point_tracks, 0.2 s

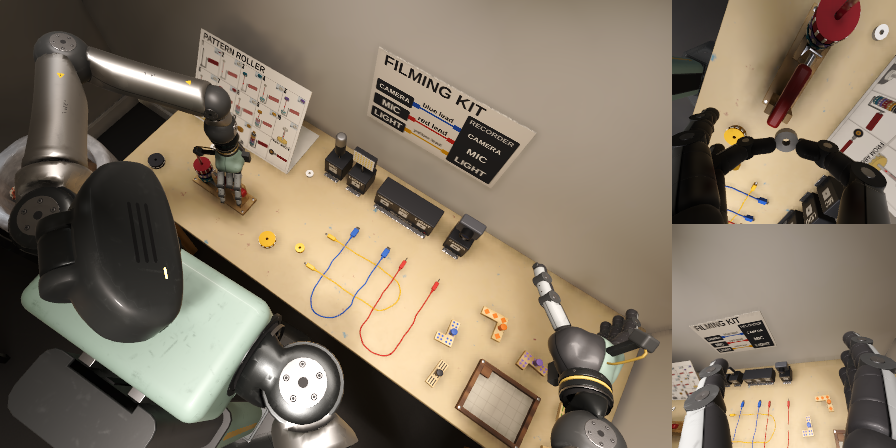R 379 116 641, 38 -60 70, 84 54 2, 126, tips 0 -75 145, 23 74 147, 0 74 147, -23 74 147. L -284 -138 1194, -4 39 92, 16 -90 40, 19, tips 0 21 129, 23 -79 145, 0 -16 131, -23 -78 145. Base. Camera 1217, 4 -39 -92
0: (582.6, 363.2, 0.557)
1: (540.0, 272.5, 0.640)
2: (617.8, 323.4, 0.643)
3: (0.000, -0.075, 0.145)
4: (0.023, 0.074, 0.147)
5: (0.000, 0.074, 0.147)
6: (-0.023, 0.074, 0.147)
10: (228.9, 152.4, 1.084)
11: (238.6, 169.5, 1.202)
12: (235.0, 181.2, 1.187)
13: (0.000, 0.021, 0.129)
14: (0.023, -0.079, 0.145)
15: (0.000, -0.016, 0.131)
16: (-0.023, -0.078, 0.145)
base: (0.000, 0.000, 0.000)

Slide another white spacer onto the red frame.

0: (582.5, 362.9, 0.557)
1: (540.0, 272.2, 0.639)
2: (618.0, 323.1, 0.642)
10: (209.9, 139.1, 1.074)
11: (221.7, 160.1, 1.189)
12: (217.5, 166.9, 1.179)
13: (0.000, 0.015, 0.126)
14: (0.023, -0.079, 0.144)
15: (0.000, -0.007, 0.126)
